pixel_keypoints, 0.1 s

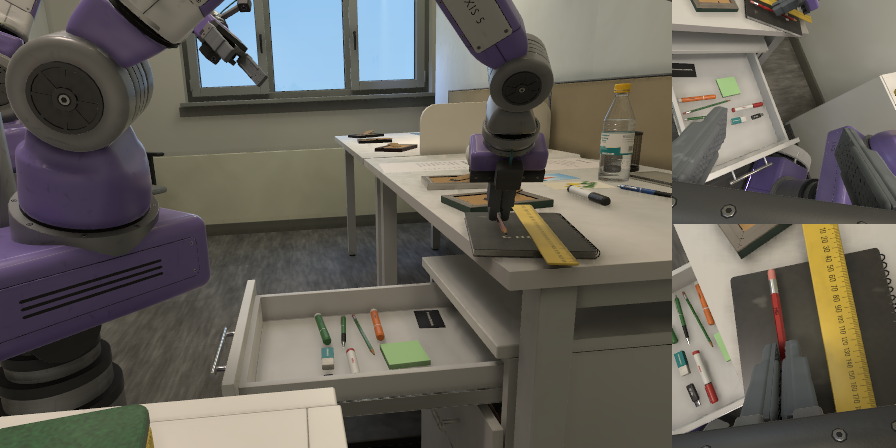R 244 -21 717, 14 69 71, 98 1 -20, 6. L -180 -309 938, 57 69 -43, -44 -18 -88, 94. Camera 466, -4 -97 -25

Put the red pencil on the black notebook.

R670383500653479500667479501 L380216500
